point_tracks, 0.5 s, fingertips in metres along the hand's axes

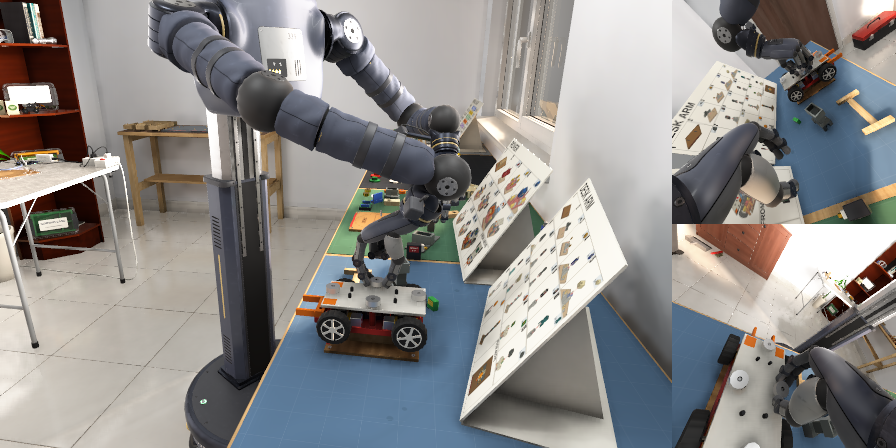R 75 99 814, 0 94 33, -88 -15 45, 18, tips 15 32 123, 24 64 125, 6 65 125, -10 40 65, -21 39 59. L 232 -25 1039, 0 94 33, 7 -33 94, 37, tips 14 -20 125, 23 -73 125, 7 -73 125, -10 -40 66, -21 -39 59. Base. Camera 1216, 0 -94 -33
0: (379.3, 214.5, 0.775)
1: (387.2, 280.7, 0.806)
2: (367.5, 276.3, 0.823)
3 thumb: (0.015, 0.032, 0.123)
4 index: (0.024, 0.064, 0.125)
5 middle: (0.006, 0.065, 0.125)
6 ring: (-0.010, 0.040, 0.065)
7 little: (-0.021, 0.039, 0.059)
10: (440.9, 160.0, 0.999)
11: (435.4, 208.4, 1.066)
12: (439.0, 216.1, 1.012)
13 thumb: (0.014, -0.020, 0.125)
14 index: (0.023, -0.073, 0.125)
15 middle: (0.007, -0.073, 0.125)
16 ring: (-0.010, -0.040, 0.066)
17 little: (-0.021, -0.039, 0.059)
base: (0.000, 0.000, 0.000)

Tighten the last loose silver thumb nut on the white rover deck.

0: (378.9, 214.8, 0.774)
1: (379.8, 281.1, 0.805)
2: (373.6, 276.5, 0.822)
3 thumb: (0.019, 0.060, 0.112)
4 index: (0.022, 0.049, 0.120)
5 middle: (0.005, 0.050, 0.119)
6 ring: (-0.010, 0.040, 0.059)
7 little: (-0.021, 0.040, 0.054)
10: (440.9, 160.0, 0.999)
11: (435.4, 208.4, 1.066)
12: (439.0, 216.2, 1.012)
13 thumb: (0.015, -0.020, 0.125)
17 little: (-0.021, -0.039, 0.060)
